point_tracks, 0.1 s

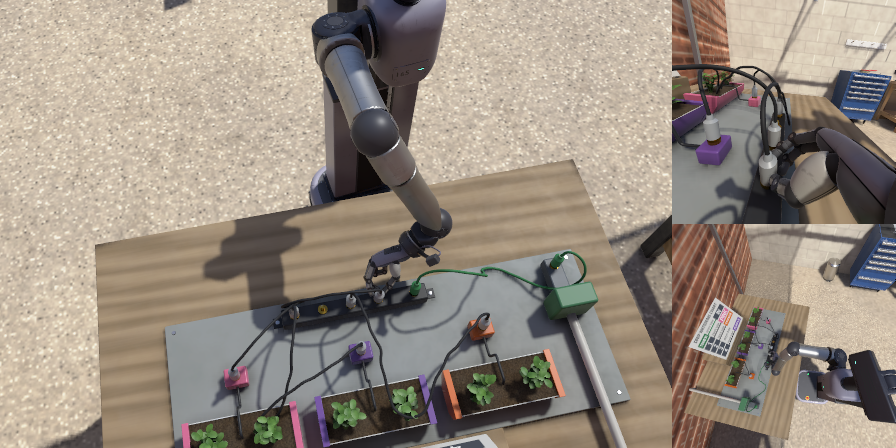R 98 150 1454, -14 92 35, -99 -16 2, 9, tips 9 29 102, 25 56 105, 7 44 100, -9 36 47. Base. Camera 2263, 0 -44 -90
0: (387.2, 240.9, 1.412)
1: (384.5, 290.3, 1.454)
2: (372.1, 288.3, 1.454)
3: (0.009, 0.029, 0.102)
4: (0.025, 0.056, 0.105)
5: (0.007, 0.044, 0.100)
6: (-0.009, 0.036, 0.047)
base: (0.000, 0.000, 0.000)

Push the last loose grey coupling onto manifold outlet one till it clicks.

0: (386.5, 239.4, 1.426)
1: (391.4, 292.5, 1.449)
2: (366.1, 288.8, 1.451)
3: (0.013, 0.012, 0.104)
4: (0.022, 0.064, 0.105)
5: (0.007, 0.065, 0.104)
6: (-0.009, 0.035, 0.051)
